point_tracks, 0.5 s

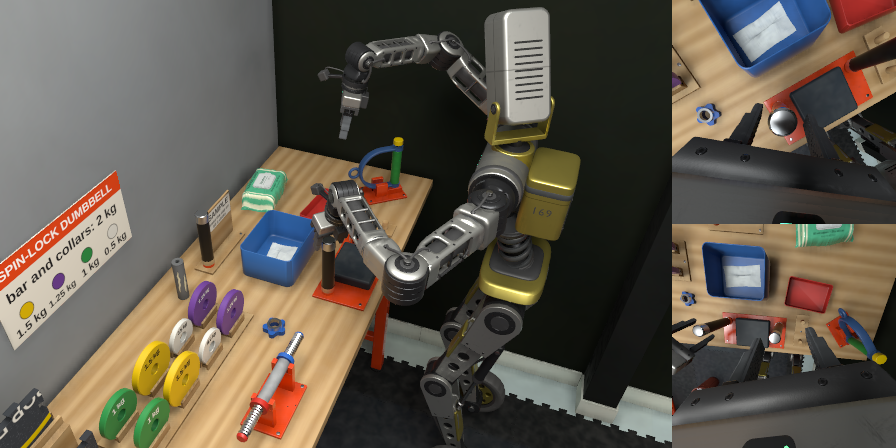R 22 -262 1651, -19 77 61, 5 -61 79, 58. L -19 46 1561, -18 55 82, 89 -26 38, 58. Base. Camera 1183, 2 -79 -62
0: (352.2, 87.7, 1.578)
1: (342.4, 134.5, 1.620)
2: (343.5, 120.5, 1.682)
10: (336.2, 214.7, 1.463)
11: (341.0, 236.5, 1.576)
12: (314.2, 244.8, 1.546)
base: (0.000, 0.000, 0.000)

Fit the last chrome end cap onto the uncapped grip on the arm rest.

0: (352.1, 87.9, 1.578)
1: (342.3, 134.6, 1.621)
2: (343.4, 120.6, 1.683)
10: (336.9, 212.5, 1.454)
11: (341.9, 234.6, 1.567)
12: (314.9, 243.0, 1.538)
base: (0.000, 0.000, 0.001)
